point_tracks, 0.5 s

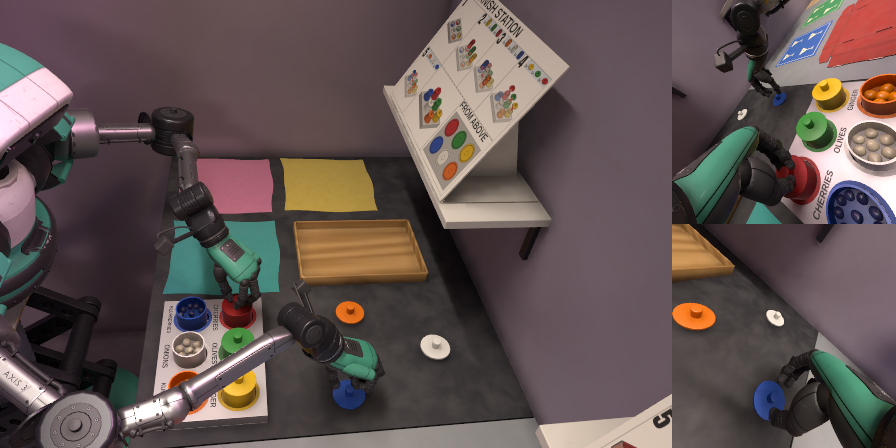R 26 288 1013, -9 77 64, 97 -7 23, 36, tips 15 21 125, 24 73 125, 7 72 125, -10 40 66, -22 39 59. L -199 152 1100, -9 76 64, -88 -36 31, 7, tips 15 -33 124, 24 -53 125, 5 -58 125, -10 -43 56, -22 -42 51. Base. Camera 1694, 10 -77 -64
0: (356.9, 338.4, 0.937)
1: (334.3, 381.8, 1.007)
2: (363.8, 377.7, 1.020)
3: (0.015, 0.021, 0.125)
4: (0.024, 0.073, 0.125)
5: (0.007, 0.072, 0.125)
6: (-0.010, 0.040, 0.066)
7: (-0.022, 0.039, 0.059)
10: (233.4, 255.6, 1.023)
11: (229.8, 296.4, 1.104)
12: (241.0, 301.9, 1.096)
13: (0.015, -0.033, 0.124)
14: (0.024, -0.053, 0.125)
15: (0.005, -0.058, 0.125)
16: (-0.010, -0.043, 0.056)
17: (-0.022, -0.042, 0.051)
base: (0.000, 0.000, 0.000)

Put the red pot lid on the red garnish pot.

0: (357.3, 338.6, 0.937)
1: (334.7, 382.0, 1.007)
2: (364.1, 377.8, 1.020)
7: (-0.021, 0.039, 0.059)
10: (233.8, 256.3, 1.024)
11: (228.5, 296.2, 1.106)
12: (242.5, 303.1, 1.096)
13: (0.015, -0.030, 0.124)
14: (0.024, -0.057, 0.125)
15: (0.005, -0.061, 0.125)
16: (-0.010, -0.043, 0.055)
17: (-0.021, -0.041, 0.051)
